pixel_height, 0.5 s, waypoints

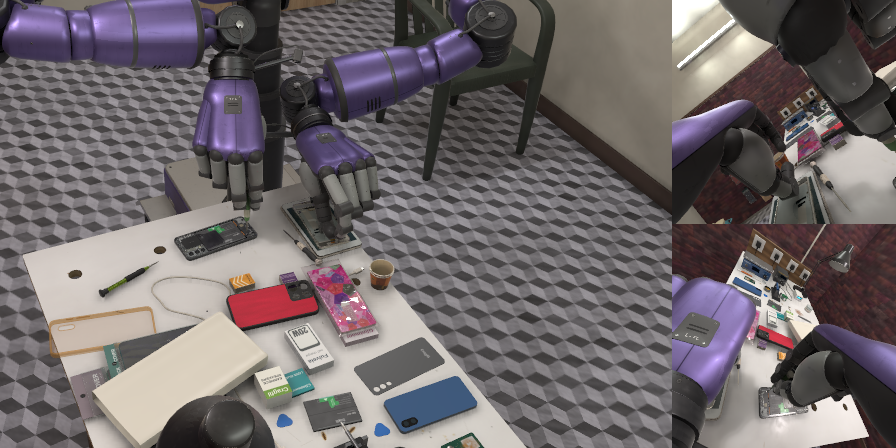R -97 1026 1306, 4 100 -4, 7 -4 -100, 0, tips 28 74 217, 42 90 220, 10 87 218, -18 75 98, -39 73 89. L 93 1067 1246, 25 78 -57, -31 62 72, 12, tips 29 -54 196, 30 -110 198, 11 -76 130, -17 -70 116, -37 -69 104. Camera 1126, 5 64 77, 100 -8 0

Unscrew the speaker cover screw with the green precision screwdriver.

R246199094500500500500t500508497i498494498m500497499r499500500l501500500 L337237059500500500499t500500500i500500500m500500500r500500500l500500499
